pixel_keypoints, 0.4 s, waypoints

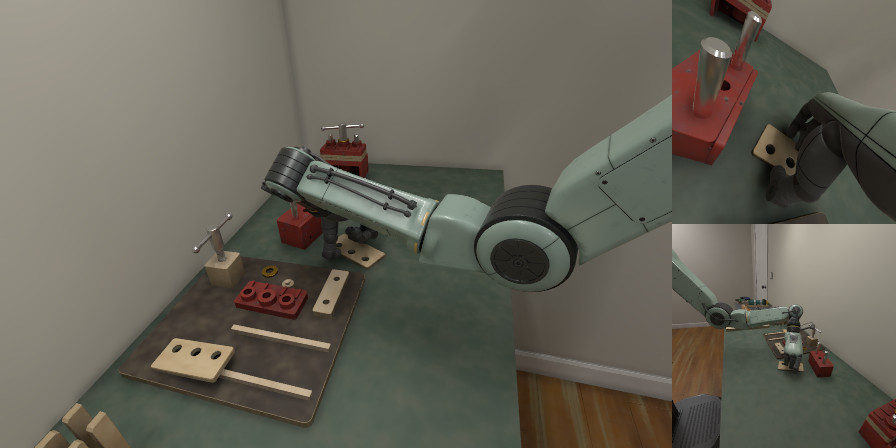R 29 51 799, 11 83 55, 70 -45 55, 33, tips 21 20 132, 21 92 133, 8 53 90, -13 48 80. Base. Camera 1302, -9 -84 -54

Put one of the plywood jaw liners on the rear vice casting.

R507459497505541500520524496t500504501i500496500m500500497r500500499 B500500500
